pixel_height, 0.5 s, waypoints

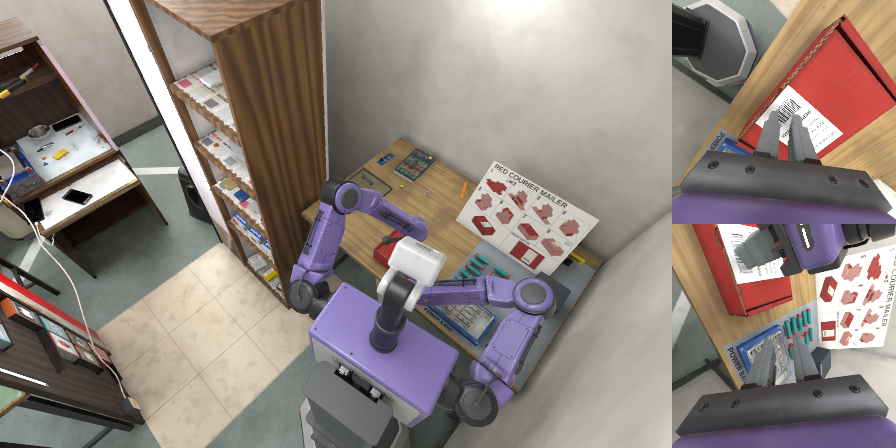R 321 1139 562, 54 65 53, 47 -76 46, 26. L 264 1204 682, 0 100 0, 26 0 96, 17. Base. Camera 1442, 0 82 58, 100 0 0

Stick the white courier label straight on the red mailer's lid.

R428281304500500500536 L399236338500500500543 B500500500
